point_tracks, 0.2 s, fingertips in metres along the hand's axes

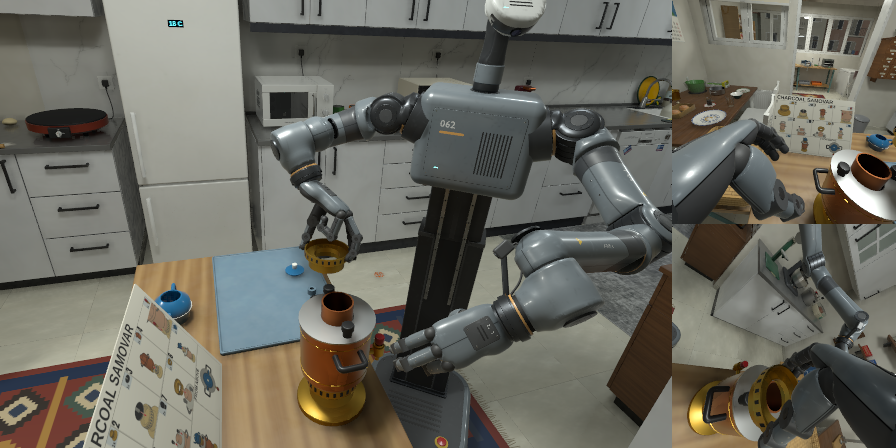R -18 49 826, -16 97 16, 93 20 -30, 86, tips 16 -4 124, 28 100 125, 6 98 125, -14 43 56. L 128 187 636, -42 43 80, 80 -25 55, 60, tips 16 -9 124, 27 -85 125, 6 -86 124, -13 -41 66. Base. Camera 781, 5 -88 -47
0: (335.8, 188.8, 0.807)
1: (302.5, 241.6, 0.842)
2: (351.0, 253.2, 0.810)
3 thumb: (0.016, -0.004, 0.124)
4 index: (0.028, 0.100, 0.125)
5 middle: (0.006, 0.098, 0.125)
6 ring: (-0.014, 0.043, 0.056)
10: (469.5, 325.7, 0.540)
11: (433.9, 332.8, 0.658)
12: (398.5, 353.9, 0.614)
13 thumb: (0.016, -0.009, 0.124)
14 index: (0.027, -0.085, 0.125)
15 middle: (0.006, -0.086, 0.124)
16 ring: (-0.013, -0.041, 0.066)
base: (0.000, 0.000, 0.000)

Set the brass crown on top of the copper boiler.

0: (343.0, 199.6, 0.766)
1: (310.9, 255.7, 0.797)
2: (355.3, 266.6, 0.770)
3 thumb: (0.017, 0.011, 0.126)
4 index: (0.028, 0.096, 0.126)
5 middle: (0.006, 0.089, 0.125)
6 ring: (-0.013, 0.043, 0.056)
10: (469.5, 325.9, 0.540)
11: (434.0, 332.9, 0.658)
12: (398.5, 354.1, 0.614)
15 middle: (0.006, -0.086, 0.125)
16 ring: (-0.013, -0.041, 0.065)
